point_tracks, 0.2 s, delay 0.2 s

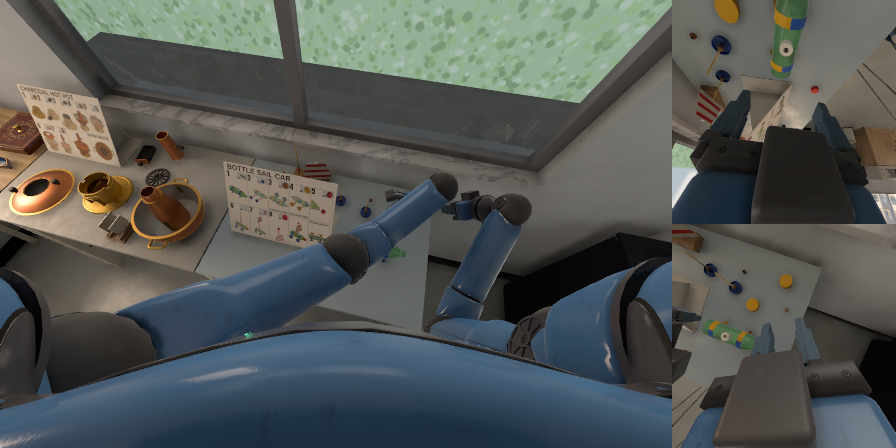R 359 -53 783, -15 -9 98, 96 -24 13, 33. L 168 -2 798, -41 39 83, -24 82 -51, 90. Base. Camera 940, 0 -48 -88
0: (477.3, 207.4, 0.664)
1: (442.3, 208.1, 0.779)
2: (457.6, 204.2, 0.786)
10: (412.6, 205.6, 0.699)
11: (385.2, 237.2, 0.770)
12: (389.9, 208.8, 0.826)
base: (0.000, 0.000, 0.000)

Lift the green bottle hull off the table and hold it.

0: (469.2, 215.9, 0.705)
1: (437.1, 215.4, 0.820)
2: (451.6, 211.6, 0.826)
10: (408.6, 213.9, 0.740)
11: (382.9, 243.2, 0.811)
12: (387.5, 215.7, 0.867)
